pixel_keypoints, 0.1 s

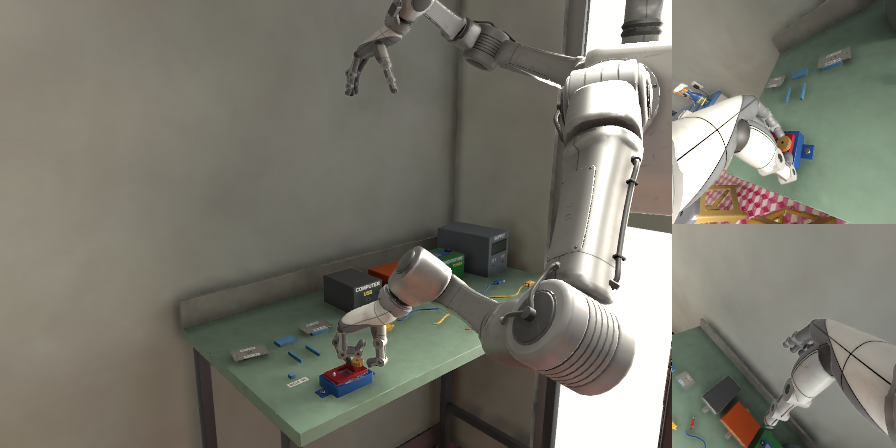R 86 -333 1213, 2 97 23, -82 -11 57, 104, tips 9 -10 133, 25 112 135, 7 113 135, -11 113 131. L 48 272 960, -1 97 24, 96 8 -28, 14, tips 16 -31 122, 17 -75 125, 7 -47 80, -11 -44 71. Camera 522, -2 -97 -23

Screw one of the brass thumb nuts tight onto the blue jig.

R533221499555296499513299499 L526620504532706505518703503t500500500i501508498m500500500r500500499
